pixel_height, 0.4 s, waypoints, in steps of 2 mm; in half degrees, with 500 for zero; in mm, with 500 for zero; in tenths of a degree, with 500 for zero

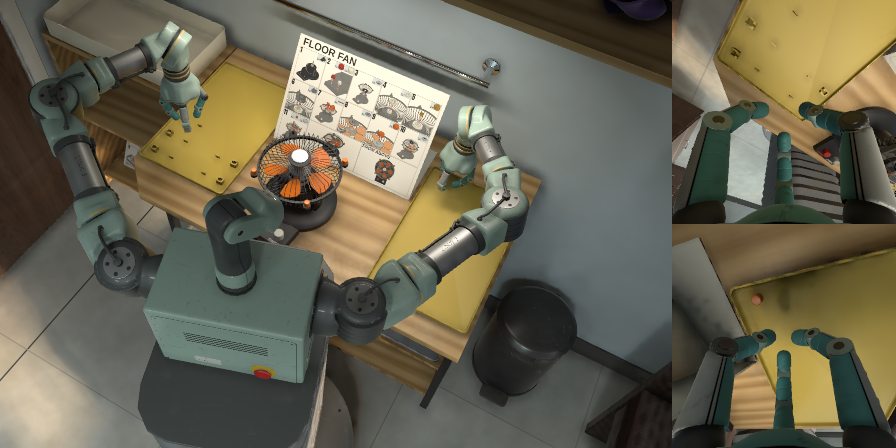R 358 1328 1001, -7 100 3, 32 5 -95, 21, tips 0 -19 147, 16 9 146, -16 9 146. L -311 1207 1083, 0 100 0, 75 0 66, 40, tips 0 28 147, 24 -14 146, -24 -14 146. Base. Camera 2167, 4 84 54, 100 -5 0

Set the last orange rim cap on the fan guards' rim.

R447169416501482499504t500499500i502501500m498501500 L186118480500500500501i500500500m501500500
